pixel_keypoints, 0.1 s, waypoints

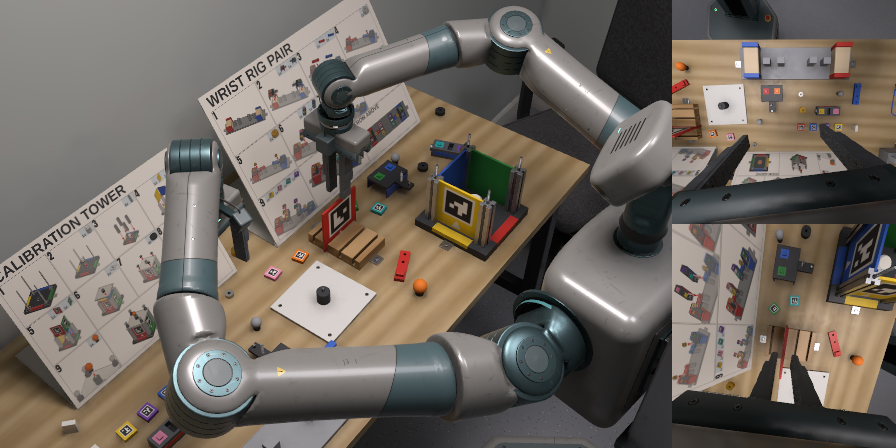R 5 -73 1640, 3 69 72, 78 44 -45, 24. L -196 94 1339, 3 70 71, -51 62 -59, 128. Base. Camera 1275, -3 -70 -71

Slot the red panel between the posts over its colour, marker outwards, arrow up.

R500401518 L372508500355628500407540500 B501500500
